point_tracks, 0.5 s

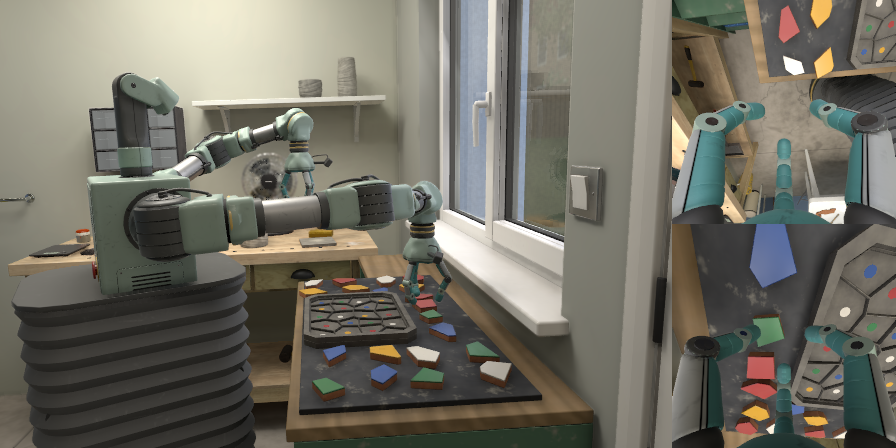R 215 177 1204, 3 99 16, -96 -2 29, 57, tips 0 -39 147, 31 18 147, -31 18 147. L -109 -76 1530, 3 99 16, 47 12 -87, 56, tips 0 41 146, 29 -17 146, -29 -17 146. Base. Camera 456, -4 -99 -16
0: (421.4, 246.9, 1.185)
1: (437.2, 295.2, 1.193)
2: (405.9, 293.3, 1.215)
3: (0.000, -0.039, 0.147)
4: (0.031, 0.018, 0.147)
5: (-0.031, 0.018, 0.147)
10: (298.6, 160.6, 1.511)
11: (305.4, 199.9, 1.497)
12: (295.6, 198.0, 1.563)
13: (0.000, 0.041, 0.146)
14: (0.029, -0.017, 0.146)
15: (-0.029, -0.017, 0.146)
base: (0.000, 0.000, 0.000)

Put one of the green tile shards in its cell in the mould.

0: (430.6, 254.8, 1.195)
1: (446.3, 301.6, 1.210)
2: (415.6, 301.4, 1.220)
3: (0.000, -0.035, 0.147)
10: (298.5, 160.6, 1.511)
11: (305.6, 200.0, 1.495)
12: (295.3, 197.9, 1.565)
13: (0.000, 0.038, 0.147)
14: (0.033, -0.019, 0.147)
15: (-0.033, -0.019, 0.147)
